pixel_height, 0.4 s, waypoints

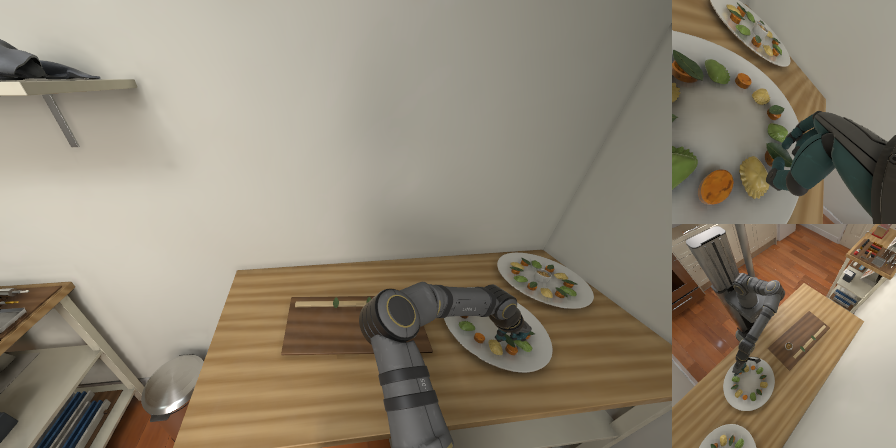R 489 641 410, 2 100 0, 100 -2 8, 7, tips 14 24 90, 15 52 91, 5 36 59. Base. Camera 688, 0 52 85, 100 0 0

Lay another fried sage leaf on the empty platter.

R511346023500503500498t500501499i500498499m500500500 B500500500
